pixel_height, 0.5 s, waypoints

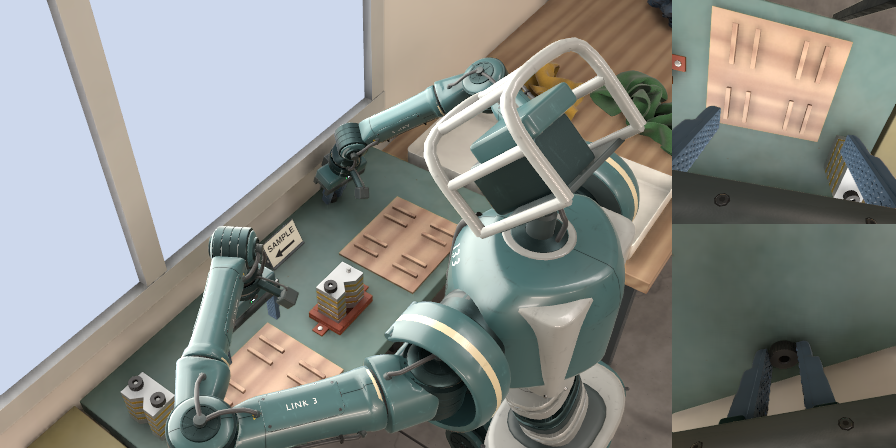R -59 1203 1320, -23 94 25, -74 0 -67, 24. L -188 1043 805, -1 100 -1, -61 -1 -79, 110. Base. Camera 1220, -3 70 71, 100 4 0

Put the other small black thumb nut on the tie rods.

R331175090500493499494
